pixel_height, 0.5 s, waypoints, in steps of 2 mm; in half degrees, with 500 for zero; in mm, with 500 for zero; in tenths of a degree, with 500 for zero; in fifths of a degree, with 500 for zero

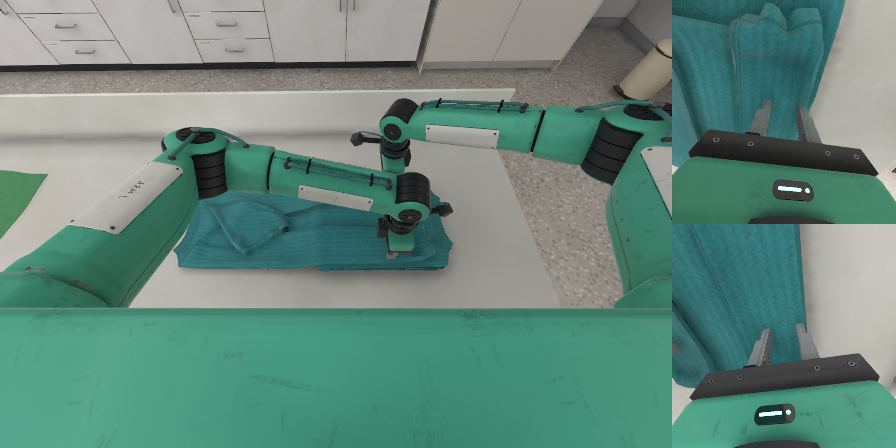R 139 625 493, 0 100 0, -1 0 100, 36. L 133 627 294, 0 100 0, 1 0 -100, 37. Base. Head 0 60. Camera 1491, 0 87 49, 100 0 0

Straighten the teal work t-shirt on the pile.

R384181431500500500500 L389246430500498500497 B500500500 E500499
